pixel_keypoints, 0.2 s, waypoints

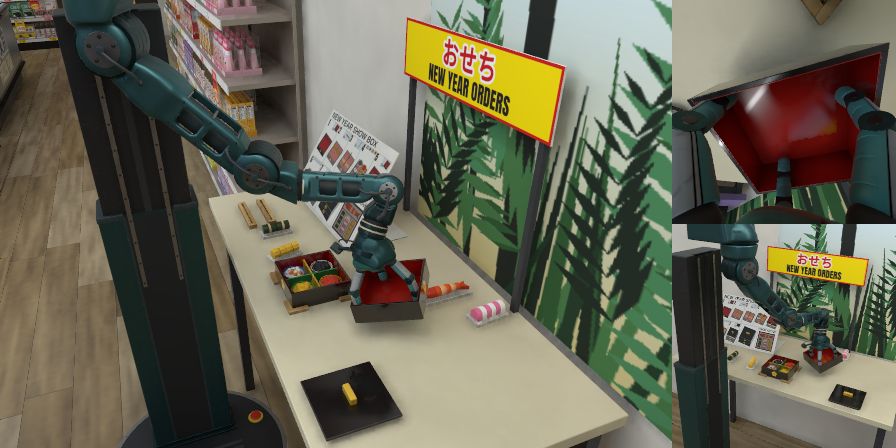R 110 155 1209, 28 83 48, 82 -47 33, 127, tips 0 -69 154, 64 37 154, -63 37 155. Base. Camera 810, -2 -87 -49

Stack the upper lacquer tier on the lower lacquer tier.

R539523512524612523590562492t500478493i514509494m485509494
